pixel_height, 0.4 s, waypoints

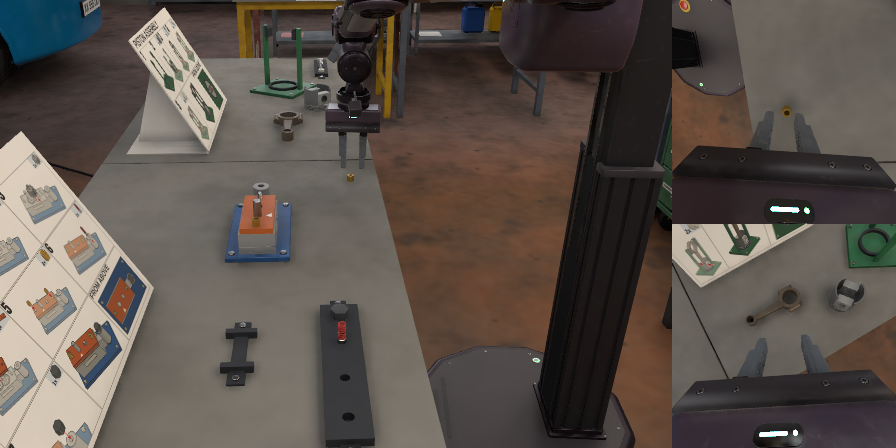R 6 376 1620, -50 84 22, 40 0 92, 45. L 36 532 1315, 0 100 0, -100 0 7, 27. Base. Camera 576, 0 46 89, 100 0 0

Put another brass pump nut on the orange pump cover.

R337053200500500500500 L350166032500548500500 B500500500
